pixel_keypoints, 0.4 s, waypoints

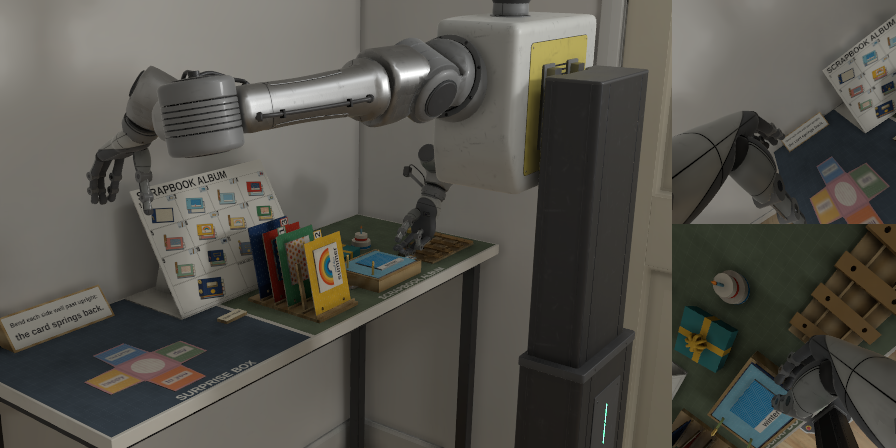R 163 48 2288, -59 53 -60, 15 81 57, 16, tips 16 36 134, 26 66 135, 8 69 136, -11 44 71. L -372 -41 1616, -1 96 29, 78 18 -59, 104, tips 9 10 133, 25 -112 135, 6 -113 135, -11 -113 131. Base. Camera 766, 0 -96 -29

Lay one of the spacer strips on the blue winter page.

R604450515581496524587513532t498490500i500509500m500506499r500499500 L290367500316474500272456500 B500500500
